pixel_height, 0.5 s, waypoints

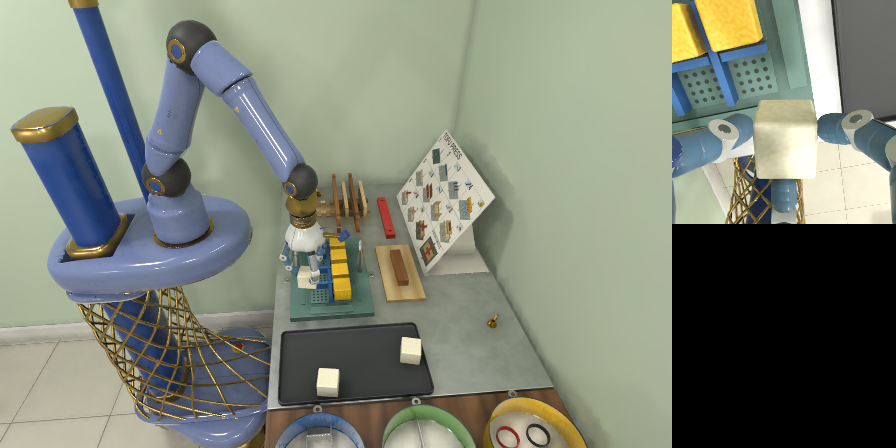R -83 669 699, 0 100 -1, -62 0 -79, 45, tips 0 -30 146, 27 16 146, -26 15 146. Base. Camera 817, -1 60 80, 100 2 0

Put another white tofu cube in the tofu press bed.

R315237139500480500485t500504499i495498498m506497498 B500500500
